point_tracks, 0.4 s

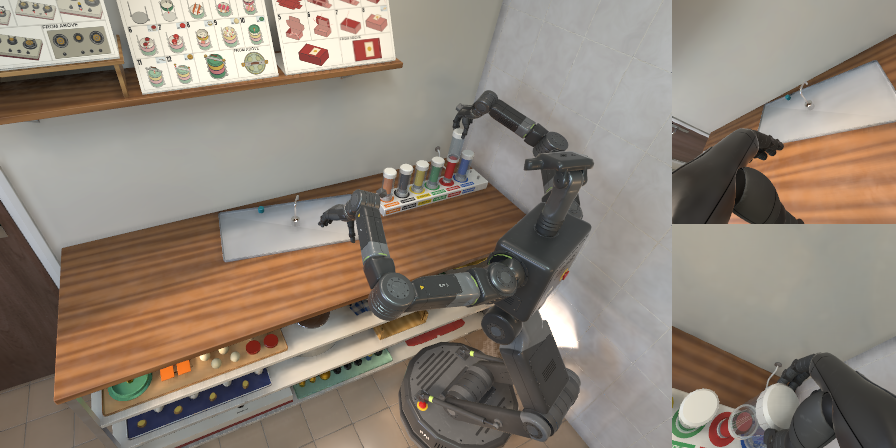R 559 -413 1851, -4 74 67, -22 -67 71, 50, tips 15 14 124, 24 78 125, 6 79 125, -10 43 56, -22 42 51. L 15 22 1391, -4 74 67, 69 51 -51, 96, tips 15 12 123, 21 -106 124, 4 -106 125, -13 -107 122, -28 -104 102. Base. Camera 2064, 4 -74 -68
0: (465.6, 106.6, 1.770)
1: (462.3, 135.3, 1.826)
2: (455.6, 127.5, 1.876)
3: (0.015, 0.014, 0.124)
4: (0.024, 0.078, 0.125)
5: (0.006, 0.079, 0.125)
6: (-0.010, 0.043, 0.056)
7: (-0.022, 0.042, 0.051)
10: (341.4, 202.1, 1.310)
11: (351.6, 238.5, 1.361)
12: (327.8, 220.7, 1.421)
13: (0.015, 0.012, 0.123)
14: (0.021, -0.106, 0.124)
15: (0.004, -0.106, 0.125)
16: (-0.013, -0.107, 0.122)
17: (-0.028, -0.104, 0.102)
base: (0.000, 0.000, 0.000)

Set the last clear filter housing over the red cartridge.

0: (463.6, 115.0, 1.796)
1: (461.6, 141.7, 1.861)
2: (452.4, 136.4, 1.892)
3: (0.017, 0.044, 0.117)
4: (0.022, 0.063, 0.122)
5: (0.006, 0.063, 0.121)
6: (-0.011, 0.043, 0.056)
7: (-0.021, 0.041, 0.051)
10: (341.4, 202.1, 1.310)
11: (351.7, 238.5, 1.361)
12: (327.9, 220.7, 1.421)
